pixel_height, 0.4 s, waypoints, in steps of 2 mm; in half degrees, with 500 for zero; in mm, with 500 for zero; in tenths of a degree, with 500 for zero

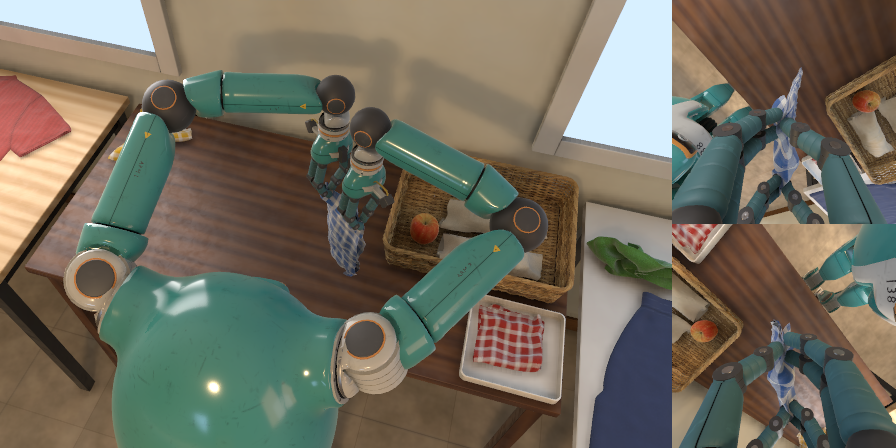R 63 950 693, -3 99 -10, -81 -8 -57, 0, tips 0 -9 146, 12 7 147, -12 7 148. L 2 955 782, -4 99 -10, 82 9 56, 0, tips 0 4 146, 12 -9 147, -12 -10 148. Base. Camera 2050, 1 81 58, 100 -2 0

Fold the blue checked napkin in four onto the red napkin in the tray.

R381227550499473502501t500509496i500494498m500493497 L341199549500472503500t500492497i500507498m500508497
